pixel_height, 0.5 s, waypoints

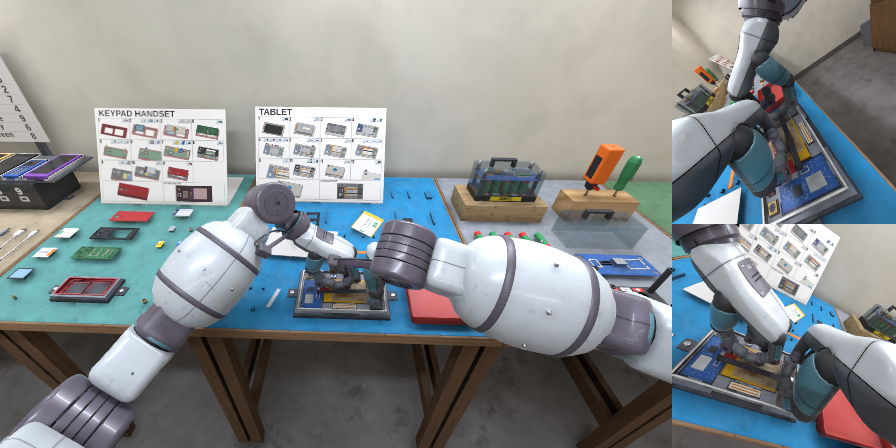R 78 523 447, -8 100 1, 17 1 98, 0, tips 24 46 133, 27 67 136, 9 55 84. L 0 542 478, 7 100 -1, -100 7 4, 0, tips 24 -49 131, 28 -64 133, 9 -56 79. Base. Camera 556, 0 60 80, 100 0 0

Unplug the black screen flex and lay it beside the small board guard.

R371290035500500500500t501502499i501497499m500500500 L335290000499500500501t501495500i501504500m500500500 B500500500
